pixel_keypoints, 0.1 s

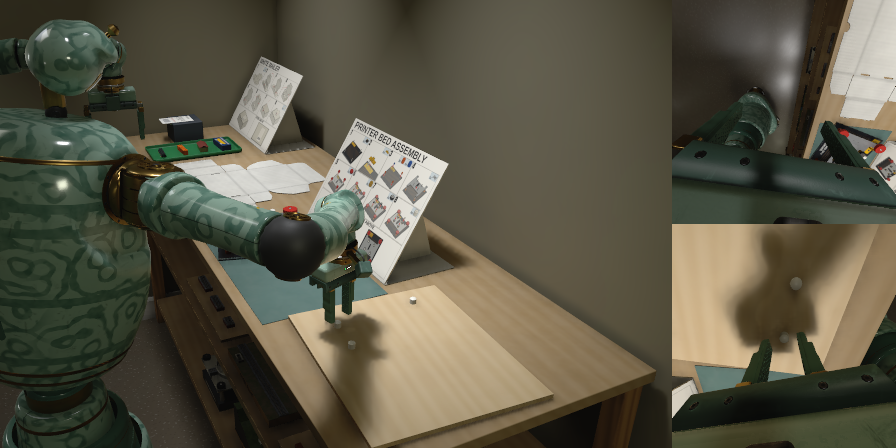R 5 171 1269, -1 91 41, -71 28 -64, 36. L -557 -223 1661, -1 91 41, 94 -13 32, 110. Base. Camera 720, 1 -91 -41

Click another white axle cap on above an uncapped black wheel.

R502552503509627501493640506 L276298500 B500500500
